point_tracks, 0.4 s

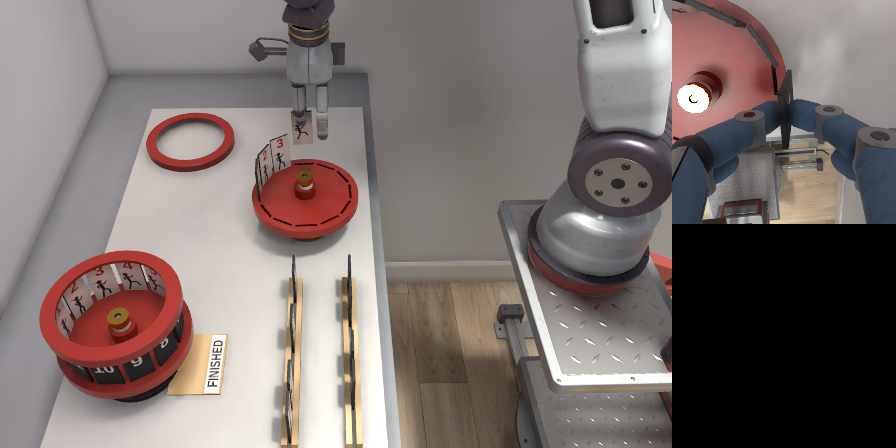R -40 -181 1019, 0 64 77, 0 -77 64, 0, tips 18 -7 147, 18 9 146, -18 41 147, -18 -41 146. Base. Camera 807, 0 -70 -72
0: (308.7, 52.1, 0.927)
1: (310.8, 118.0, 1.012)
2: (311.1, 109.9, 1.025)
3: (0.018, -0.007, 0.147)
4: (0.018, 0.009, 0.146)
5: (-0.018, 0.041, 0.147)
6: (-0.018, -0.041, 0.146)
base: (0.000, 0.000, 0.000)

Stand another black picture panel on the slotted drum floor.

0: (309.3, 73.9, 0.952)
1: (311.3, 136.4, 1.038)
2: (311.7, 128.2, 1.051)
3: (0.018, -0.003, 0.145)
4: (0.018, 0.003, 0.143)
6: (-0.018, -0.041, 0.147)
